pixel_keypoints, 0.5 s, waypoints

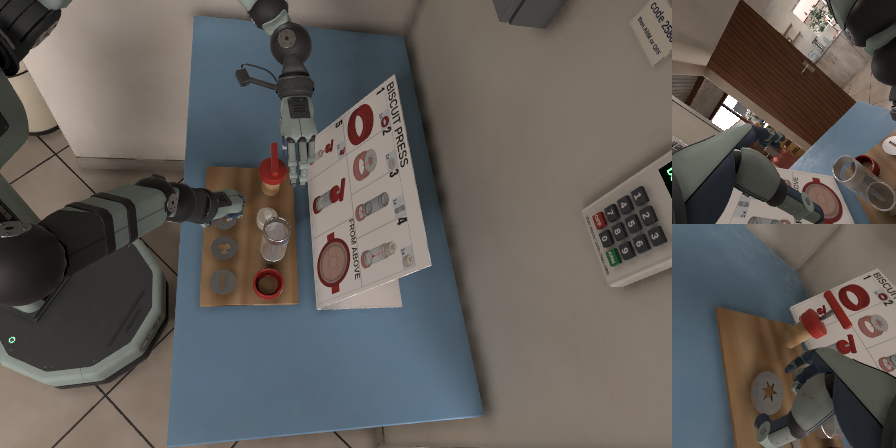R -239 -19 952, -20 42 88, 78 -48 40, 42, tips 13 3 99, 12 77 100, 5 37 62, -8 34 55. L -78 -103 786, -9 77 63, -27 -62 73, 81, tips 13 10 103, 20 -89 104, 5 -89 105, -9 -34 66. Base. Camera 917, 20 -43 -88

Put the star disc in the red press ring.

R386447509373499507402477509t500500500i501500500m500500500r500500500 L458315500t500500500i500500500m500500500r501501489 B500501500
